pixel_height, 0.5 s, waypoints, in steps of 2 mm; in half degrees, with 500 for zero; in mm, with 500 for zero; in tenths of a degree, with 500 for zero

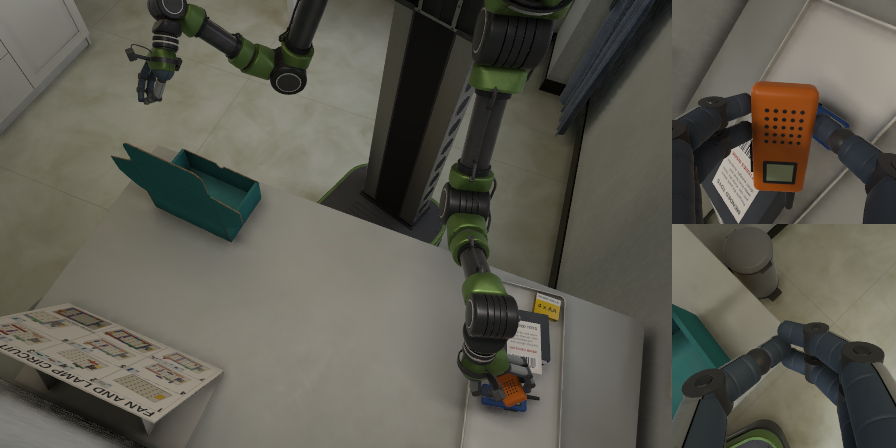R -446 923 875, -50 82 -27, -48 -1 88, 0, tips 0 -4 144, 12 4 146, -12 4 146. L 389 978 179, 64 71 -29, -77 58 -28, 41, tips 0 29 145, 12 -30 146, -12 -29 146. Base. Camera 1904, 4 87 49, 100 -4 0

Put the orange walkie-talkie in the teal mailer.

R146098490500500500500t500500500i500499499m500499499 L470349463518561454485t500489497i500509498m500509498 B500500500
